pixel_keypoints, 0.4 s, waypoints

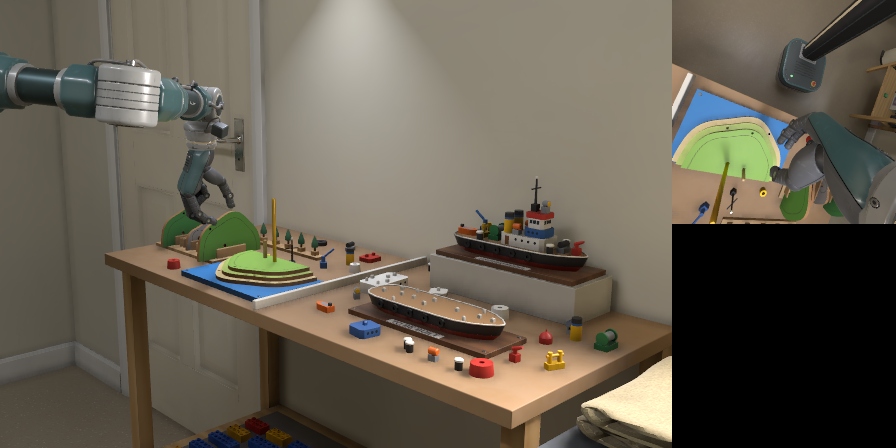R -239 -27 1675, 49 70 52, -73 66 -20, 34, tips 15 22 125, 23 71 125, 6 71 125, -10 41 66, -21 39 60. Base. Camera 1279, 0 -98 -21

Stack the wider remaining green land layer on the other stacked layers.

R354383558391447541371462550t500500500i500500500m500500500l500500500 B500500500
